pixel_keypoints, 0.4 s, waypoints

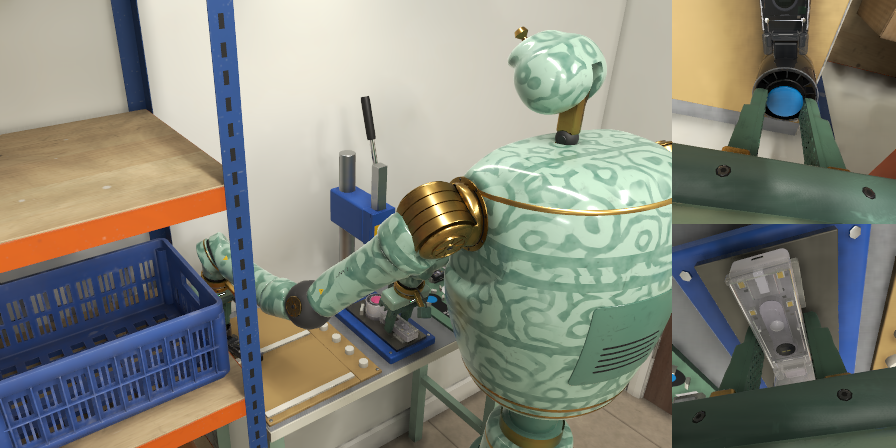R 145 240 1486, -14 76 63, -83 26 -50, 35. L -279 230 1464, -9 80 59, -83 27 -49, 30. Base. Camera 930, 0 -88 -47

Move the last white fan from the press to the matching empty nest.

R569596499566643498551652501 L381587500370649497395635503 B500500500
